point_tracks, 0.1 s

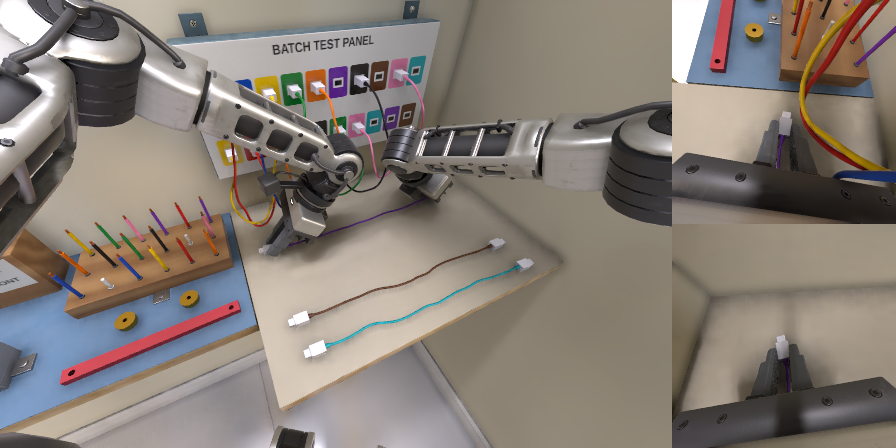R 222 -74 605, 53 23 82, 61 57 -55, 15. L -117 40 494, -59 67 45, -26 -69 68, 15. Base. Head 9 46. Camera 396, 0 -70 -71
0: (416.4, 171.1, 0.507)
1: (424.4, 187.6, 0.615)
2: (436.6, 195.0, 0.596)
10: (307.5, 199.3, 0.439)
11: (272.2, 237.5, 0.505)
12: (274.0, 251.2, 0.482)
base: (0.000, 0.000, 0.000)
head: (0.153, 0.796)

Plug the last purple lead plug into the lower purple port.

0: (416.6, 171.0, 0.508)
1: (427.1, 189.1, 0.611)
2: (434.1, 193.4, 0.600)
10: (307.0, 199.6, 0.439)
11: (272.0, 240.7, 0.500)
12: (273.0, 248.6, 0.486)
head: (0.151, 0.793)
